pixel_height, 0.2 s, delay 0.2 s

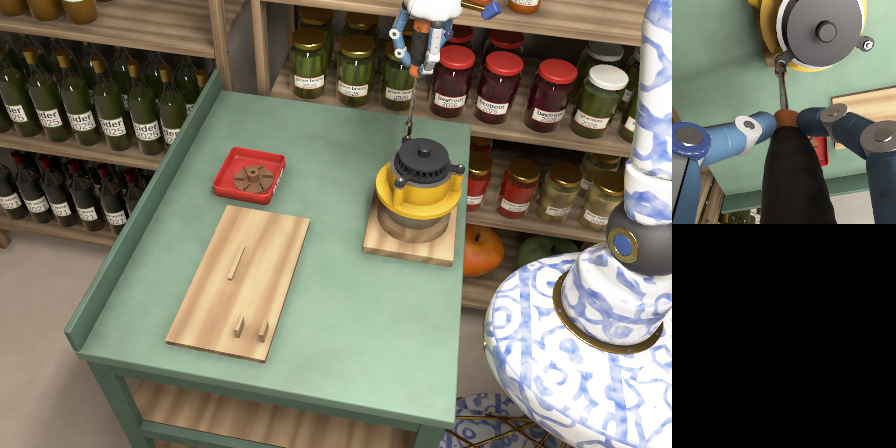R 157 552 879, -6 100 -2, -79 -6 -61, 18, tips 0 -14 145, 17 9 145, -16 9 146. Base. Camera 879, 2 73 68, 100 -3 0

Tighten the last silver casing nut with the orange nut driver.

R418061327500402500485t500505498i473495485m527493484 B500500500
